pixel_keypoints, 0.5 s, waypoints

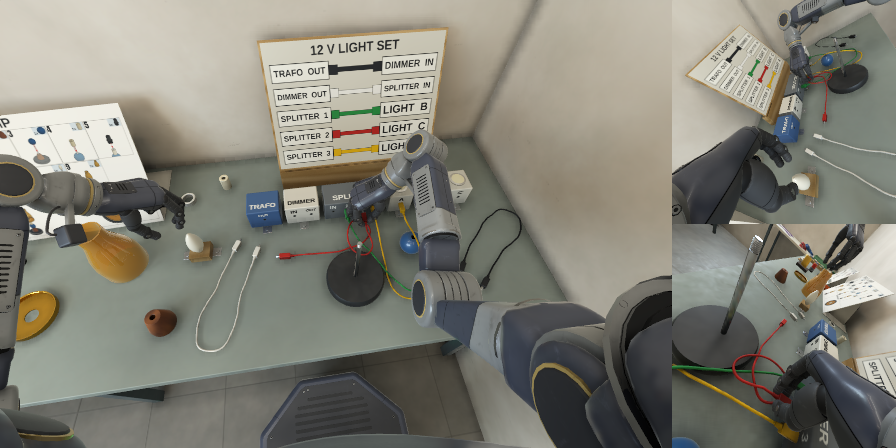R 74 -10 775, 0 55 83, -99 12 -8, 6, tips 15 34 124, 23 54 125, 6 57 125, -10 42 56, -22 42 51. L -336 7 594, 0 55 83, -73 57 -37, 28, tips 15 -25 125, 24 -68 126, 6 -69 125, -10 -40 66, -21 -39 60. Base. Camera 688, 0 -55 -84

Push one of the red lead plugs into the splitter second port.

R532447502531491502524491503t501515495i498492497m500493497r500500500l500500500 L296445500317516498343493502t500500500i500500500r500500500l500500500 B500500500
